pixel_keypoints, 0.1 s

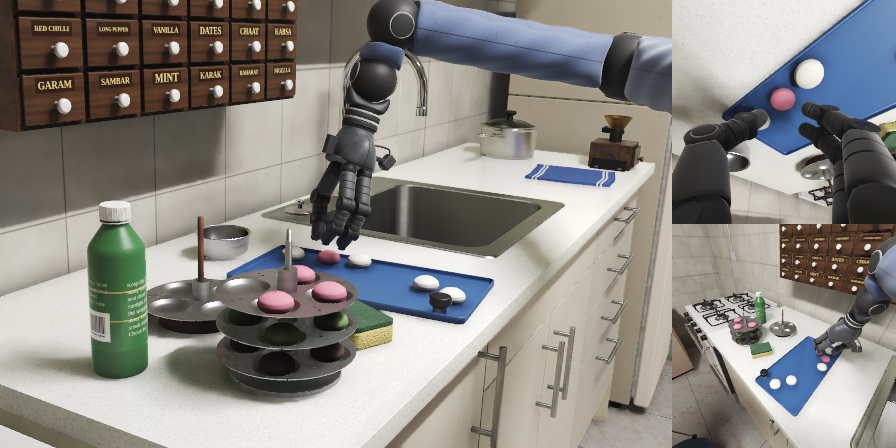R -13 12 1286, -29 96 1, 44 15 -88, 43, tips 0 -33 177, 15 32 179, -15 32 178. Camera 1307, 4 -97 -25

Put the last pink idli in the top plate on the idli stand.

R512408500483507502500517498t500499500m500501500
